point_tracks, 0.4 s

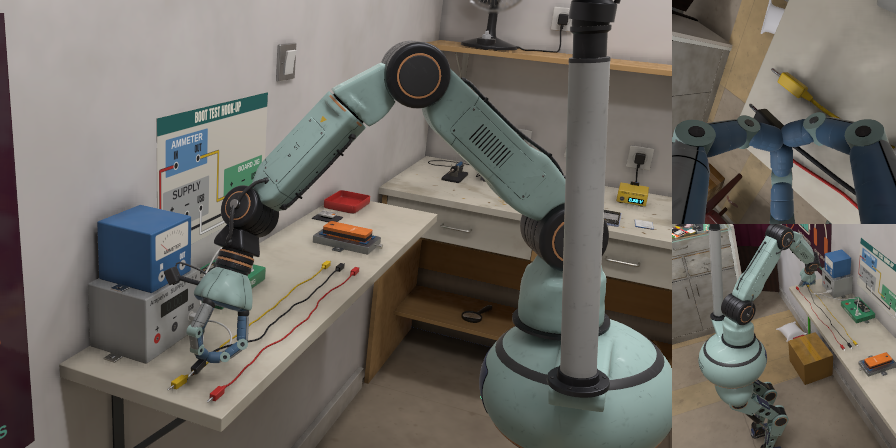R -211 218 1169, -28 95 -15, 36 25 90, 2, tips 0 -9 130, 8 2 133, -9 3 133. Base. Camera 644, 7 -94 -33
0: (225.6, 287.1, 1.187)
1: (199.7, 358.6, 1.159)
2: (206.8, 359.7, 1.179)
3: (0.000, -0.009, 0.130)
4: (0.008, 0.002, 0.133)
5: (-0.009, 0.003, 0.133)
base: (0.000, 0.000, 0.000)

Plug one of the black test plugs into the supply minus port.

0: (237.9, 282.0, 1.189)
1: (203.0, 349.0, 1.173)
2: (211.7, 351.2, 1.188)
3: (0.000, -0.007, 0.129)
4: (-0.002, -0.001, 0.127)
5: (0.000, 0.000, 0.127)
